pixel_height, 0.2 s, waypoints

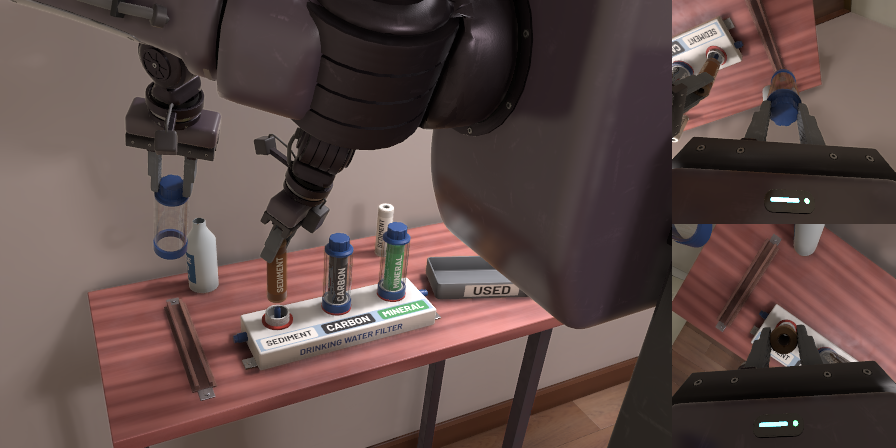R -76 516 840, -36 92 18, 45 0 89, 30. L -213 384 784, -17 95 28, -98 -17 -3, 32. Base. Camera 696, 2 49 87, 100 -4 0

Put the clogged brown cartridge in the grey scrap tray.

R289238200500499500470 L171183312499500500468 B500500500
